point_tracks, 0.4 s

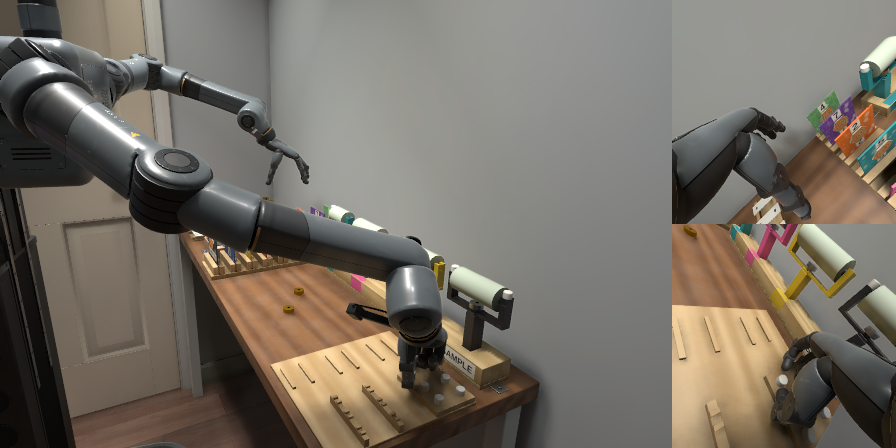R 134 262 744, -3 96 29, 47 -25 85, 14, tips 17 25 107, 26 67 109, 6 44 75, -13 40 67. L -154 -138 1373, -2 96 29, -95 7 -30, 96, tips 17 13 122, 29 -106 123, 6 -107 125, -18 -107 121. Base. Camera 476, 2 -96 -29
0: (419.0, 312.9, 0.709)
1: (409.9, 380.8, 0.730)
2: (416.1, 370.0, 0.758)
3: (0.017, 0.025, 0.107)
4: (0.026, 0.067, 0.109)
5: (0.006, 0.044, 0.075)
6: (-0.013, 0.040, 0.067)
10: (285.8, 141.1, 1.339)
11: (268.1, 180.1, 1.356)
12: (304.2, 178.6, 1.390)
13: (0.017, 0.013, 0.122)
14: (0.029, -0.106, 0.123)
15: (0.006, -0.107, 0.125)
16: (-0.018, -0.107, 0.121)
base: (0.000, 0.000, 0.000)

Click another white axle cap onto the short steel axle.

0: (418.7, 313.7, 0.709)
1: (410.4, 380.5, 0.733)
2: (415.4, 371.8, 0.756)
3: (0.017, 0.030, 0.107)
4: (0.026, 0.062, 0.109)
6: (-0.013, 0.041, 0.067)
10: (285.7, 141.1, 1.339)
11: (268.0, 180.1, 1.356)
12: (304.1, 178.6, 1.390)
base: (0.000, 0.000, -0.001)
